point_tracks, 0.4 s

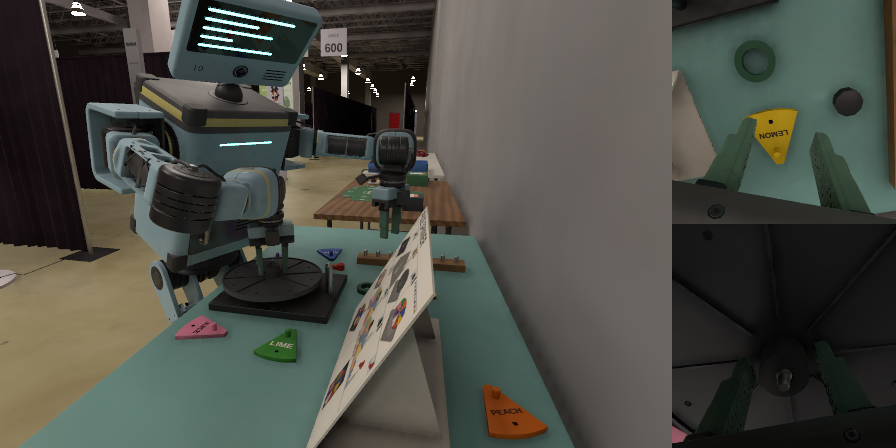R -164 116 940, 1 96 27, 96 -8 26, 50. L 141 20 948, -1 96 26, 63 -20 75, 46. Base. Camera 433, 0 -96 -27
0: (269.4, 223.2, 0.908)
1: (258.3, 269.2, 0.930)
2: (285.5, 266.2, 0.949)
10: (391.0, 185.1, 0.916)
11: (395.2, 227.8, 0.973)
12: (382.2, 233.2, 0.923)
base: (0.000, 0.000, 0.000)

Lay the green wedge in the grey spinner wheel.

0: (271.6, 227.1, 0.865)
1: (263.0, 275.1, 0.888)
2: (285.2, 271.9, 0.906)
10: (391.0, 185.0, 0.916)
11: (395.2, 227.8, 0.973)
12: (382.2, 233.2, 0.923)
